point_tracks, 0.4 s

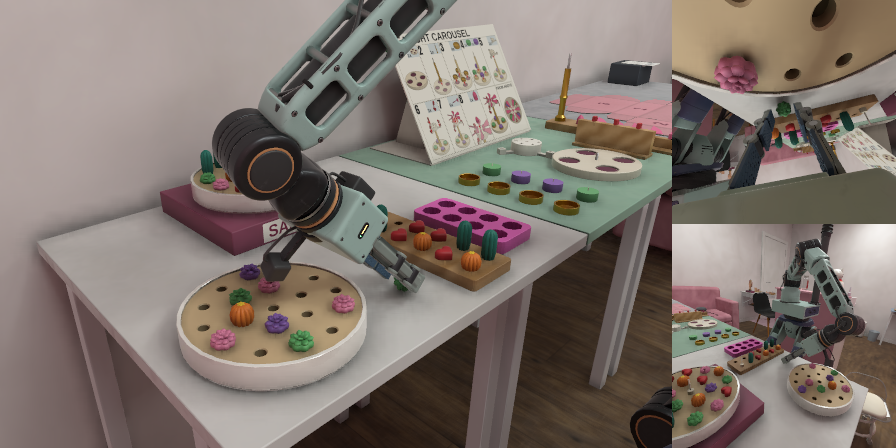R 78 61 690, 54 45 72, -67 -29 68, 37. Camera 377, -2 -91 -41
0: (346.8, 229.4, 0.604)
1: (412.3, 278.1, 0.670)
2: (379.2, 262.5, 0.709)

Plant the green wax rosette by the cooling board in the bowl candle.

0: (347.3, 238.3, 0.609)
1: (412.0, 285.5, 0.676)
2: (379.0, 269.8, 0.714)
